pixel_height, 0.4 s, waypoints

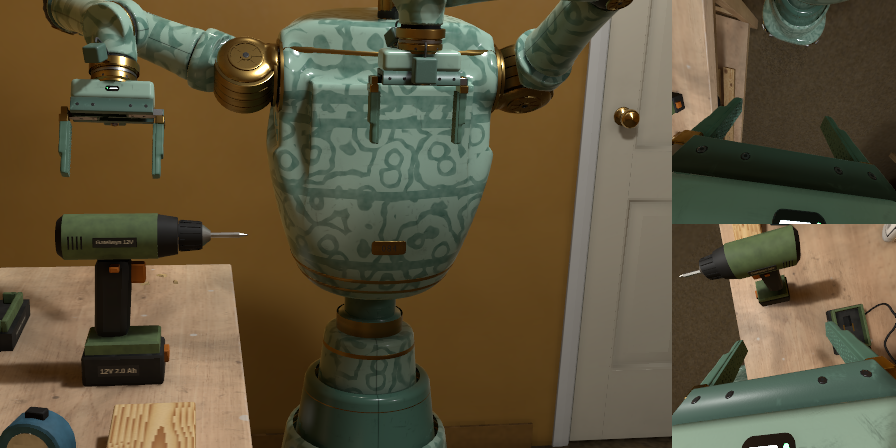R -301 260 1267, 5 87 -49, -99 -2 -15, 110. L 121 217 1349, 0 100 0, 99 0 14, 110. Camera 499, 1 25 97, 100 -3 0

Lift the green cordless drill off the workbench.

R114230166448498495500 L415134282
